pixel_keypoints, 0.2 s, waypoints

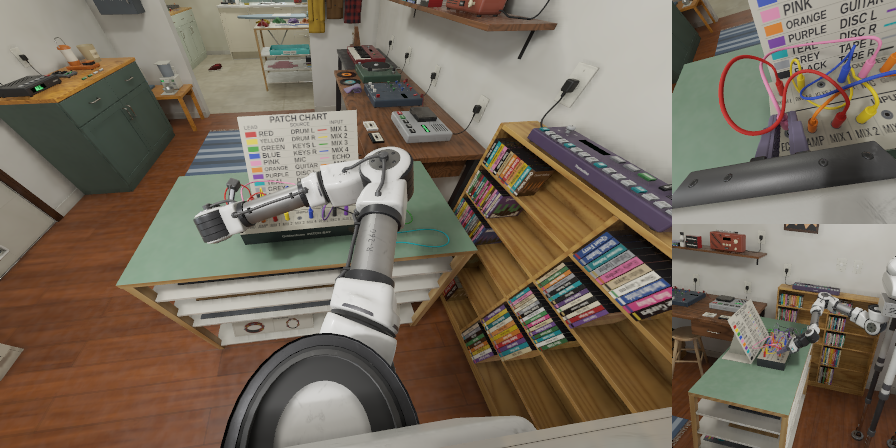R -275 -39 689, -10 -18 98, 99 -9 8, 13. Base. Camera 1357, 0 -66 -75

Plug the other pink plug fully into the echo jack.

R398492510408482509415482508 B500500500
